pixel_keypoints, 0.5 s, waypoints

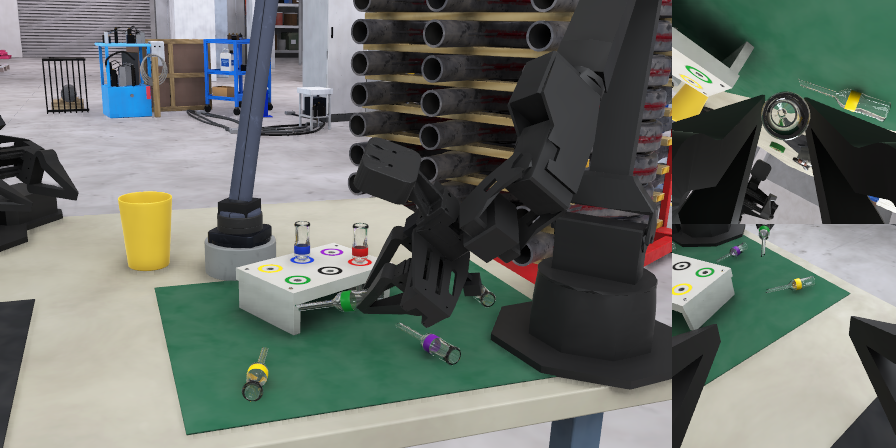R -312 -26 760, 86 44 -24, -36 20 -91, 66. L 31 69 680, -64 49 59, -22 62 -76, 19. Camera 336, 2 -96 -27

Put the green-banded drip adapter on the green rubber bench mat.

R137393500 L631581494527667501544641497
